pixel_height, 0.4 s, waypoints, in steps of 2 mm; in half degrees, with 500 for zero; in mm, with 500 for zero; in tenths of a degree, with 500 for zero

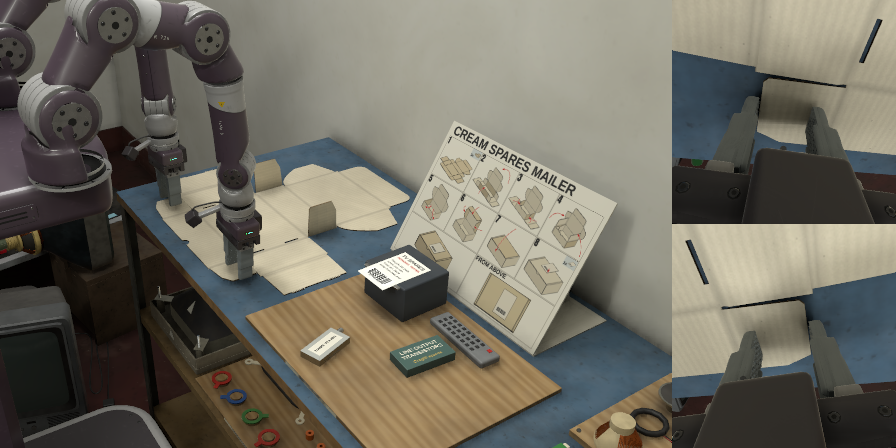R -188 887 1361, -4 100 6, 55 7 -83, 45. L -377 888 1653, 3 100 -6, 55 -7 -83, 45. Base. Camera 1673, 0 50 86, 100 -1 0

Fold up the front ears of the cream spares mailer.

R236265390500500500500 L171198390500500499500 B500500500
